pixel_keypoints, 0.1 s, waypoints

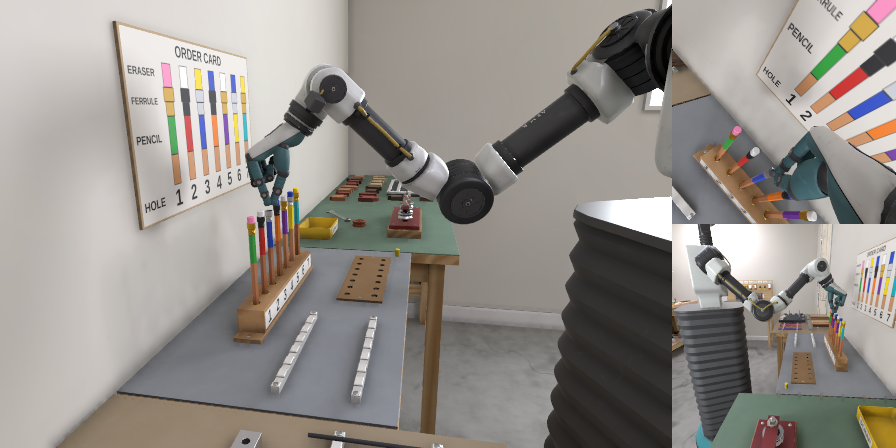R -121 -47 793, 1 96 27, -100 3 -6, 0, tips 14 41 124, 17 51 126, 7 45 64, -10 42 58, -22 41 52. Base. Camera 1254, -1 -97 -26

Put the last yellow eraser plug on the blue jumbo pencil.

R462360549475452556461452562t501488500i498514500m500499508r500498506l500499504 B500500500
